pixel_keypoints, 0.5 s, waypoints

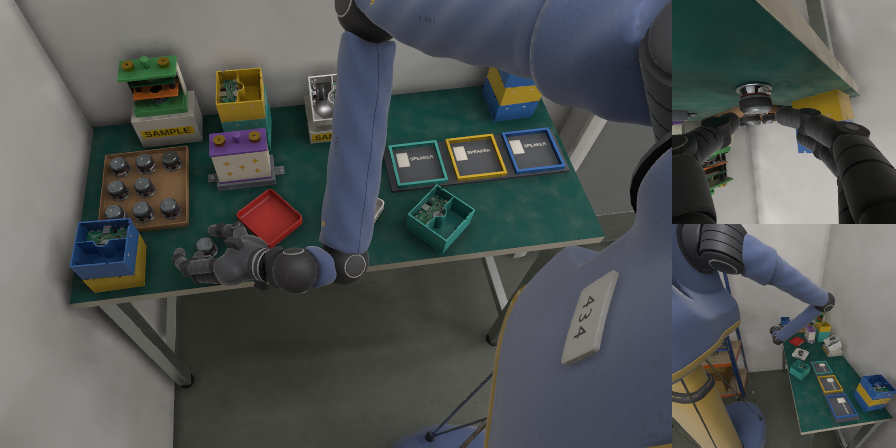R -279 53 1059, -80 -10 60, -52 62 -59, 54, tips 0 -64 177, 15 0 168, -15 26 178. Base. Camera 980, -1 -52 -85

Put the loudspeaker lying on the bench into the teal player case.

R404557517374528514351561518t500500500i500496499m500500500 B500500500
